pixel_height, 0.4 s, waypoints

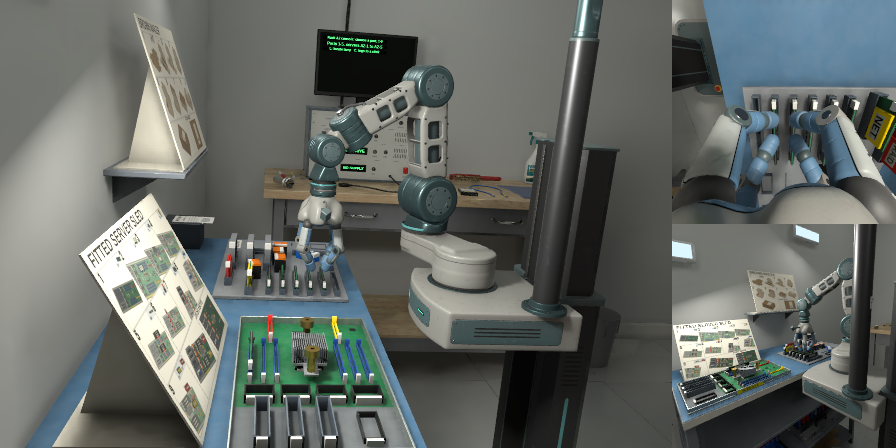R -15 404 1362, -1 100 0, -78 0 63, 26, tips 0 -22 157, 23 0 158, 0 22 157, -23 0 157. Base. Camera 486, 1 22 97, 100 -7 0

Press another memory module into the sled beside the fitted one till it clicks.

R321264063501500500501t500499500i500500500m500500500r500500500 B500500500
